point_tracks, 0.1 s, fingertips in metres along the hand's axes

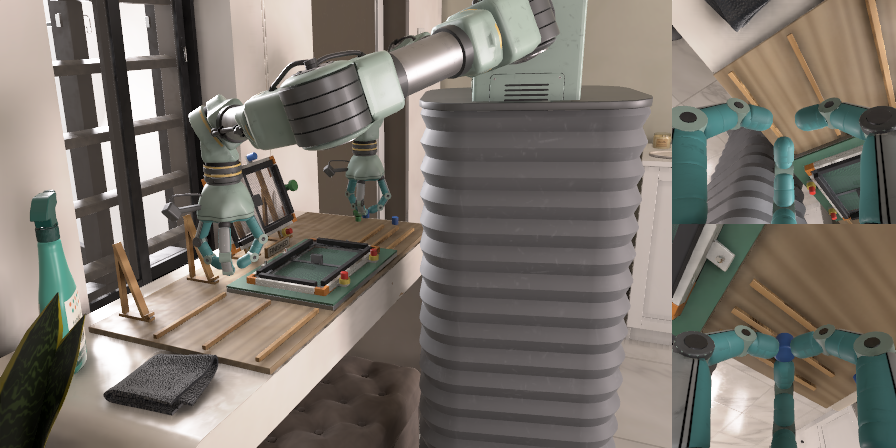R 74 -26 1559, 3 96 28, 29 -28 92, 12, tips 0 -14 132, 12 8 132, -12 7 132. L -173 75 1039, 3 96 28, -90 -10 43, 22, tips 0 19 133, 16 -10 133, -17 -10 133. Base. Camera 504, -3 -96 -28
0: (364.0, 164.8, 1.525)
1: (363.2, 214.3, 1.545)
2: (366.4, 210.9, 1.574)
3 thumb: (0.000, -0.014, 0.132)
4 index: (0.012, 0.008, 0.132)
5 middle: (-0.012, 0.007, 0.132)
10: (224.1, 198.2, 1.005)
11: (219.3, 267.2, 1.048)
12: (240.6, 270.5, 1.030)
13 thumb: (0.000, 0.019, 0.133)
14 index: (0.016, -0.010, 0.133)
15 middle: (-0.017, -0.010, 0.133)
base: (0.000, 0.000, 0.000)

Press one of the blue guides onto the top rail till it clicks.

0: (338.8, 168.6, 1.472)
1: (339.0, 219.7, 1.493)
2: (341.7, 216.3, 1.519)
3 thumb: (0.000, 0.006, 0.116)
4 index: (-0.014, -0.008, 0.105)
5 middle: (0.014, -0.008, 0.104)
14 index: (0.017, -0.010, 0.133)
